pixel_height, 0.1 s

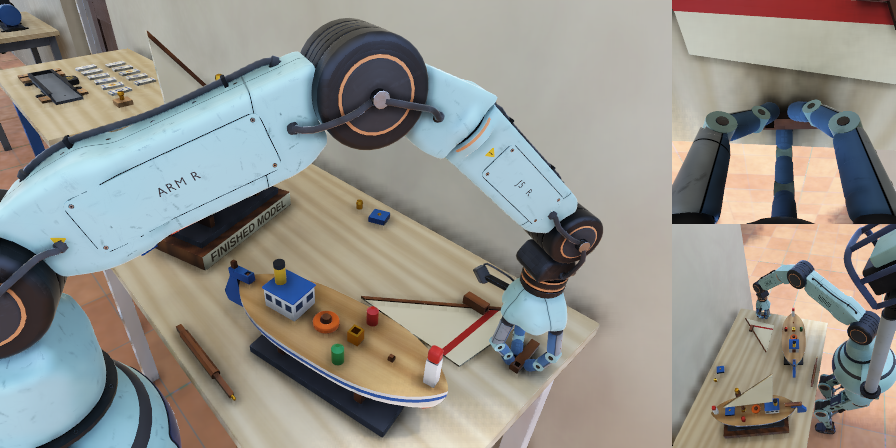R 287 597 495, -1 100 0, 97 1 24, 15, tips 0 -14 147, 12 6 146, -17 10 148. Base. Camera 614, -1 57 82, 100 1 0

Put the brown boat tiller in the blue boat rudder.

R517354016500500500485t500504498i496504498m506495497
